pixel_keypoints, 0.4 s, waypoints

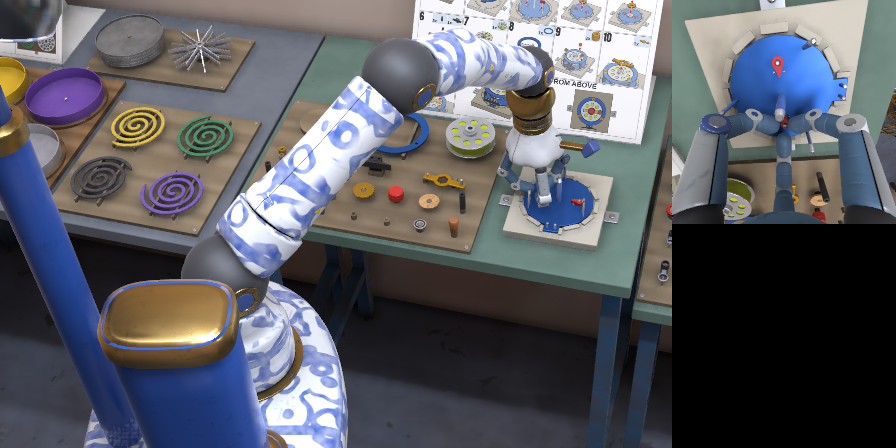R 330 -50 1821, 18 70 69, -80 51 -31, 13, tips 0 -14 132, 12 7 132, -13 7 132. Base. Camera 1317, -10 -69 -71

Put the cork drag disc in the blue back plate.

R692342483708416486684440483t500488500i511506500m490506500 B500500500
